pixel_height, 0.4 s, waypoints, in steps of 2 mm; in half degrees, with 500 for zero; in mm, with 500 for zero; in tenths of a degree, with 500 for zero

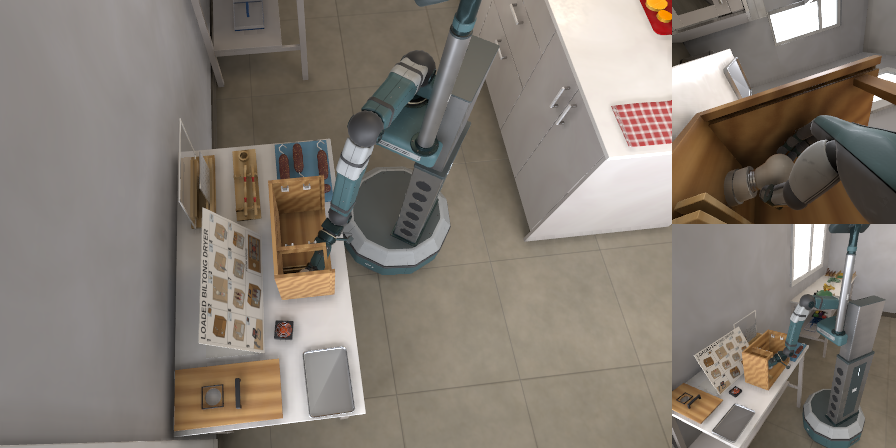R -84 1566 491, -56 74 -36, -8 -48 -87, 44, tips 16 16 125, 21 76 126, 4 75 125. Base. Camera 2426, 1 92 40, 100 -1 0

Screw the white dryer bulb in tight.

R305275430500491536499t500501500i500502500m500500500 B500500500
